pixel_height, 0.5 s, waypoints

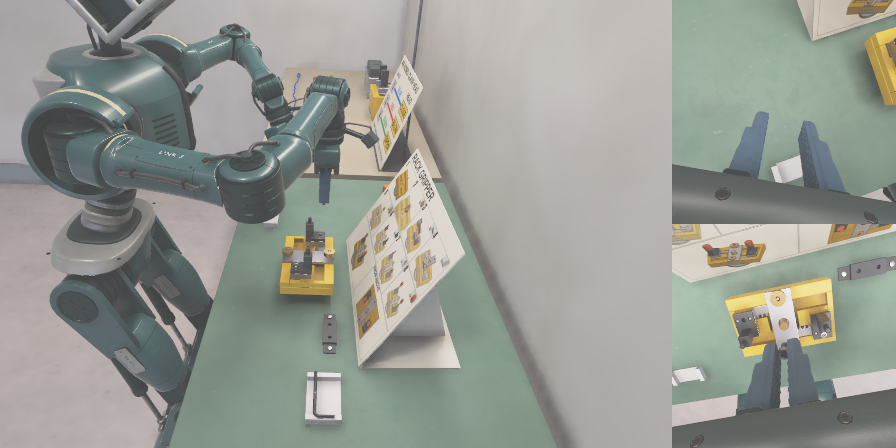R -2 480 885, -1 100 -1, 4 -1 -100, 8. L -65 546 1160, 41 89 -21, -49 2 -87, 29. Base. Camera 705, 2 53 85, 100 -5 0

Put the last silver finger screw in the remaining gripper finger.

R319214139501502499492 L300165160
